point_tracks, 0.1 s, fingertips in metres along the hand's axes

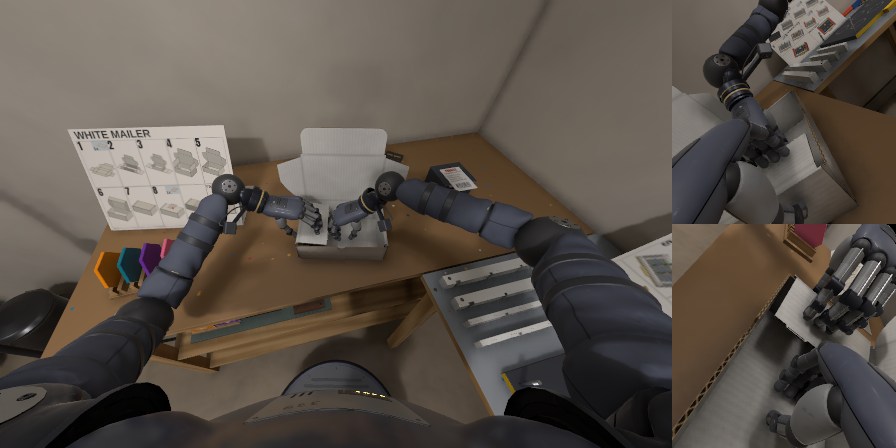R 27 38 693, 0 62 79, -100 -2 2, 21, tips 15 29 124, 21 65 125, 4 66 125, -12 66 122, -27 68 110. L -86 22 633, 36 58 73, -93 20 30, 54, tips 15 -13 124, 21 -81 126, 4 -82 125, -12 -82 122, -28 -84 109. Base. Head 1 52. Camera 585, 0 -62 -79
0: (345.3, 209.5, 0.598)
1: (350.6, 235.4, 0.692)
2: (337.2, 235.1, 0.693)
3 thumb: (0.015, 0.029, 0.124)
4 index: (0.021, 0.065, 0.125)
5 middle: (0.004, 0.066, 0.125)
6 ring: (-0.012, 0.066, 0.122)
7 little: (-0.027, 0.068, 0.110)
10: (281.7, 203.5, 0.545)
11: (292.9, 233.3, 0.644)
12: (316.3, 228.3, 0.622)
13 thumb: (0.015, -0.013, 0.124)
14 index: (0.021, -0.081, 0.126)
15 middle: (0.004, -0.082, 0.125)
16 ring: (-0.012, -0.082, 0.122)
17 little: (-0.028, -0.084, 0.109)
base: (0.000, 0.000, 0.000)
head: (0.010, 0.906)

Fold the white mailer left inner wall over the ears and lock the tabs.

0: (345.2, 213.0, 0.609)
1: (350.4, 238.2, 0.703)
2: (337.7, 238.0, 0.703)
3 thumb: (0.015, 0.033, 0.124)
4 index: (0.021, 0.069, 0.126)
5 middle: (0.004, 0.066, 0.126)
6 ring: (-0.012, 0.065, 0.122)
7 little: (-0.028, 0.067, 0.110)
10: (281.7, 203.1, 0.549)
11: (292.9, 233.1, 0.647)
12: (316.1, 228.0, 0.625)
13 thumb: (0.015, -0.012, 0.124)
15 middle: (0.005, -0.082, 0.125)
